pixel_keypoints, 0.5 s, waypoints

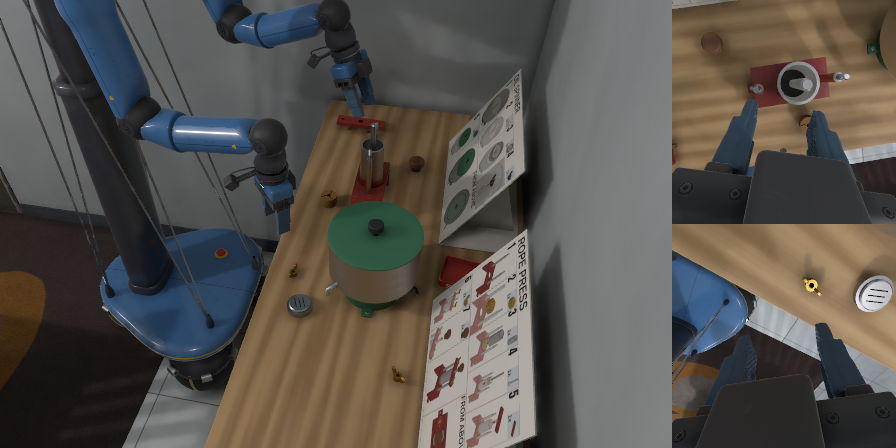R -132 -13 1324, 0 70 71, 50 62 -61, 58. L 66 -282 1422, 32 78 53, -50 62 -61, 48. Base. Camera 1083, 0 -70 -71

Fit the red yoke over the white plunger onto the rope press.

R436429500 L516253614518325618527303620 B500500500
